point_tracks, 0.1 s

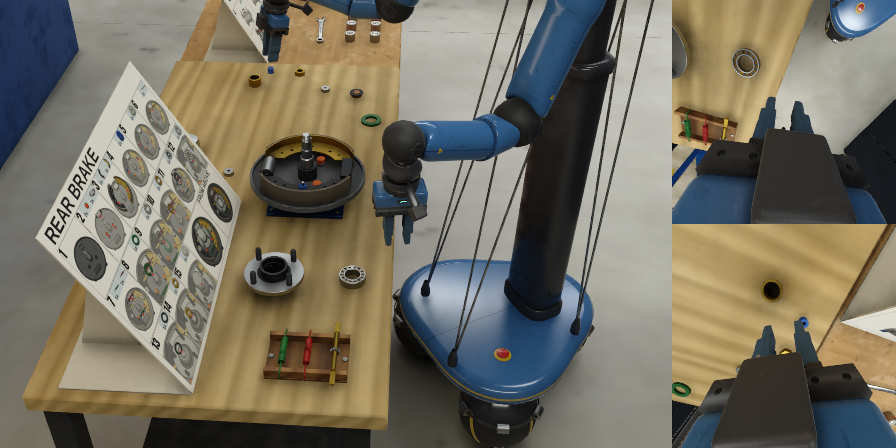R -179 -464 2328, -15 82 56, -42 -56 71, 30. L 117 23 1636, 0 74 67, 99 -7 9, 25. Base. Camera 2038, -1 -78 -63
0: (274.2, 11.0, 2.261)
1: (272.9, 56.9, 2.310)
2: (266.2, 49.2, 2.346)
10: (399.3, 186.5, 1.555)
11: (407.6, 234.0, 1.637)
12: (384.5, 235.7, 1.634)
base: (0.000, 0.000, 0.000)

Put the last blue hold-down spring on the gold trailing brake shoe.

0: (272.3, 11.8, 2.289)
1: (270.9, 57.0, 2.340)
2: (264.2, 49.3, 2.375)
10: (421.2, 201.5, 1.525)
11: (428.8, 249.8, 1.606)
12: (405.5, 252.3, 1.601)
